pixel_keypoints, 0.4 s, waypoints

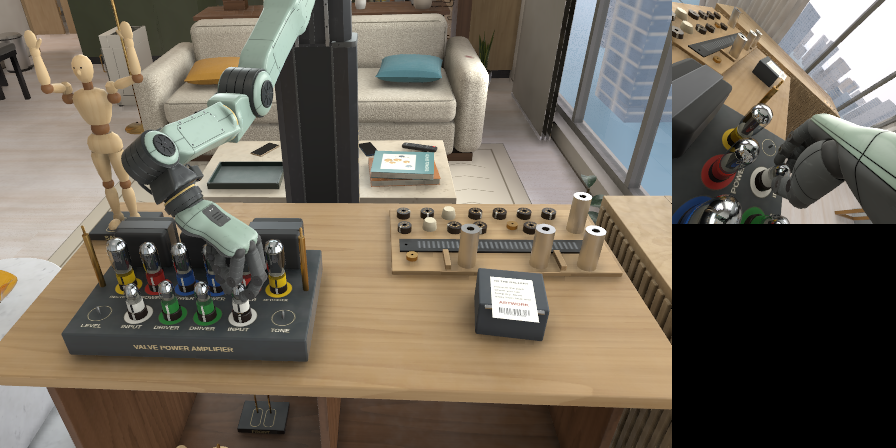R -172 110 914, 1 91 41, 94 13 -31, 16, tips 19 40 148, 31 74 150, 8 75 149, -14 52 67. Base. Camera 703, -4 -84 -53

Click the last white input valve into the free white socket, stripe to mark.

R395502502396594499406597504t504536484i497481492m499481491r500500500 B500500500
